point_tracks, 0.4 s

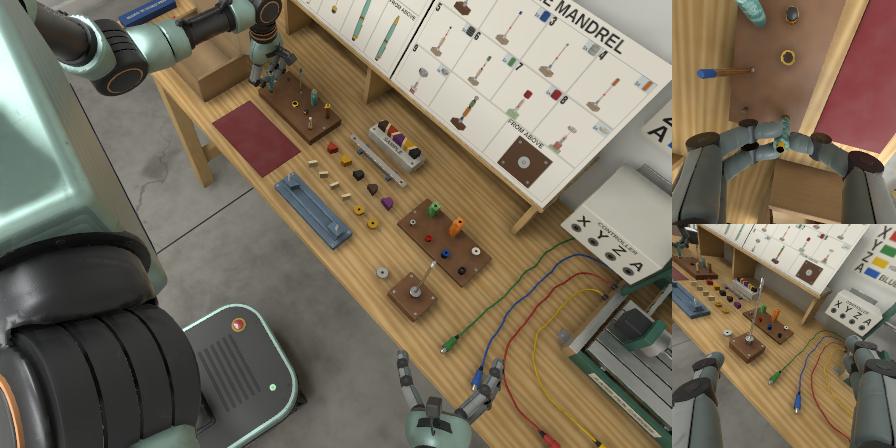R 178 223 715, 32 -61 72, 92 2 -40, 126, tips 0 -75 146, 12 74 147, -12 74 147. L -163 -361 1128, -4 36 93, -60 73 -31, 5, tips 0 12 129, 12 -10 130, -12 -10 130. Base. Camera 927, 4 -44 -90
0: (435.3, 436.7, 0.629)
1: (402.5, 358.0, 0.744)
2: (496.7, 371.1, 0.686)
3: (0.000, -0.075, 0.146)
4: (0.012, 0.074, 0.147)
5: (-0.012, 0.074, 0.147)
10: (264.4, 42.6, 1.016)
11: (266.3, 81.1, 1.124)
12: (272.7, 74.9, 1.132)
13: (0.000, 0.012, 0.129)
14: (0.012, -0.010, 0.130)
15: (-0.012, -0.010, 0.130)
base: (0.000, 0.000, 0.000)

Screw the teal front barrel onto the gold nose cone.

10: (262.2, 40.8, 1.019)
11: (264.7, 78.5, 1.128)
12: (272.7, 77.4, 1.130)
13: (0.000, 0.009, 0.128)
14: (0.012, -0.008, 0.130)
15: (-0.012, -0.007, 0.130)
